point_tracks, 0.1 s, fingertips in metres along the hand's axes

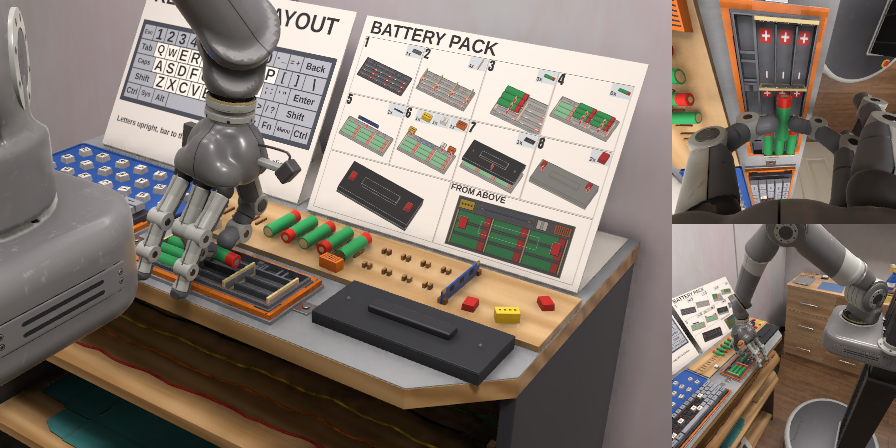R -150 34 1178, -14 90 41, -56 27 -79, 10, tips 0 -19 158, 30 98 175, 0 15 160, -30 97 175. Base. Camera 589, 2 -90 -43
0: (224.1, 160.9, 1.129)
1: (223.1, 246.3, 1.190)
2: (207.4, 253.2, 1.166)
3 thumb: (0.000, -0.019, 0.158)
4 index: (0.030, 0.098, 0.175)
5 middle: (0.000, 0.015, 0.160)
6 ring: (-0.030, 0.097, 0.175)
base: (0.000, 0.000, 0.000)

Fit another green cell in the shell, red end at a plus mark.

0: (223.2, 164.5, 1.131)
1: (220.3, 250.7, 1.188)
2: (209.9, 255.4, 1.172)
3 thumb: (0.000, -0.015, 0.156)
4 index: (0.030, 0.099, 0.175)
5 middle: (0.000, 0.009, 0.157)
